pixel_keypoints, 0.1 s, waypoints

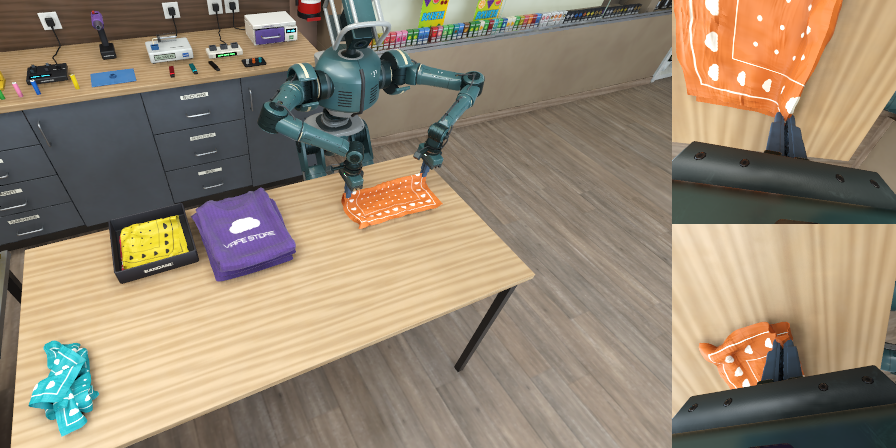R 45 -116 1564, -10 63 77, -42 -73 55, 2. L 363 -210 1683, -9 64 76, -41 -72 55, 2. Base. Camera 1102, 6 -69 -72

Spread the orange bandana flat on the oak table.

R513419509509453512507450508 L591389508582420507583423511 B500500500
